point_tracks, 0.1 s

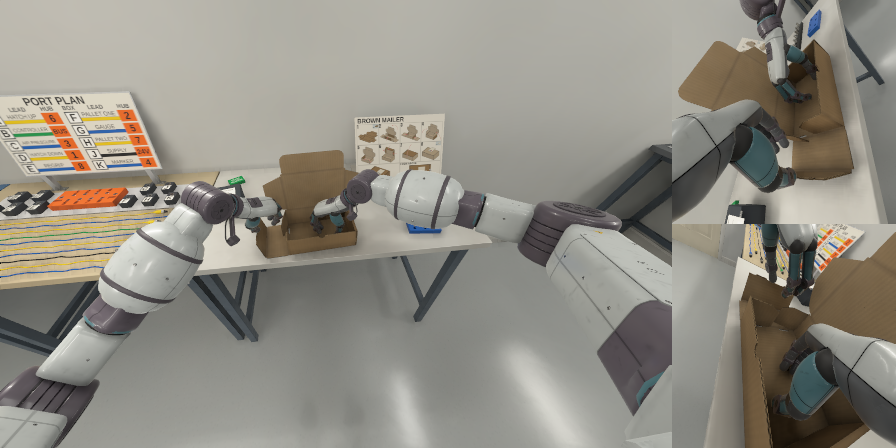R -31 27 836, 0 71 71, -92 -27 27, 46, tips 20 24 153, 29 89 154, 6 92 154. L -241 1 763, -20 41 89, -77 49 -40, 38, tips 21 -28 153, 30 -87 155, 6 -86 154. Base. Head -7 45. Camera 1482, 0 -71 -71
0: (325.7, 205.8, 0.751)
1: (334.8, 232.8, 0.827)
2: (318.5, 227.8, 0.845)
3: (0.020, 0.024, 0.153)
4: (0.029, 0.089, 0.154)
5: (0.006, 0.092, 0.154)
10: (260.9, 206.4, 0.656)
11: (256.4, 227.4, 0.751)
12: (271.7, 219.0, 0.774)
13: (0.021, -0.028, 0.153)
14: (0.030, -0.087, 0.155)
15: (0.006, -0.086, 0.154)
base: (0.000, 0.000, 0.000)
head: (-0.121, 0.786)

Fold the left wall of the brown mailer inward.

0: (325.9, 208.3, 0.757)
1: (335.0, 235.0, 0.833)
2: (318.6, 229.8, 0.852)
3: (0.021, 0.024, 0.153)
4: (0.029, 0.091, 0.154)
10: (254.6, 206.0, 0.650)
11: (252.5, 228.6, 0.746)
12: (268.2, 217.1, 0.771)
13: (0.022, -0.024, 0.153)
14: (0.030, -0.092, 0.155)
15: (0.006, -0.091, 0.154)
